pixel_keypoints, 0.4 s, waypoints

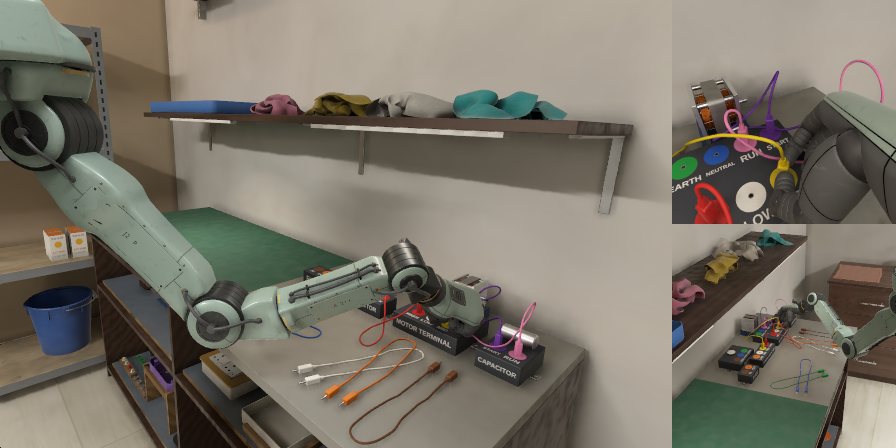R 251 216 892, 3 65 76, 100 3 -6, 0, tips 21 42 129, 24 68 131, 8 53 83, -13 50 72. Base. Camera 468, 3 -97 -25

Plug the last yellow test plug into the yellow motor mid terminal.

R632562476616608480632611475t502491500i499511499m500501504r500498507 B500500500
